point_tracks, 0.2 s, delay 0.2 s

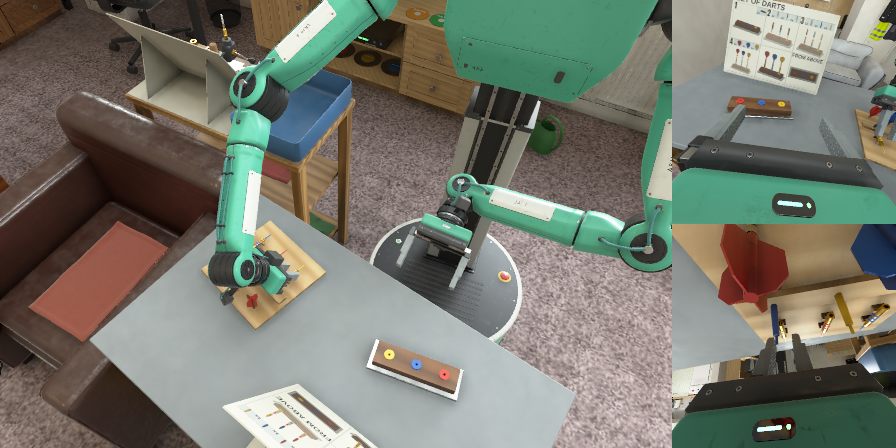R -111 113 1126, 47 11 88, -69 -57 44, 24. L 195 104 1020, -46 84 -30, -88 -38 29, 110. Base. Camera 1012, 0 -60 -80
0: (257.5, 269.3, 1.021)
1: (294.3, 276.2, 1.117)
2: (282.3, 264.9, 1.136)
10: (446.9, 224.7, 1.056)
11: (397.6, 259.2, 1.039)
12: (453.9, 283.9, 1.001)
base: (0.000, 0.000, 0.000)

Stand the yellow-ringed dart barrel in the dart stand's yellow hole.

0: (259.1, 272.3, 1.032)
1: (295.3, 279.0, 1.128)
2: (283.3, 267.8, 1.148)
10: (447.0, 224.7, 1.056)
11: (397.7, 259.2, 1.039)
12: (453.9, 283.9, 1.001)
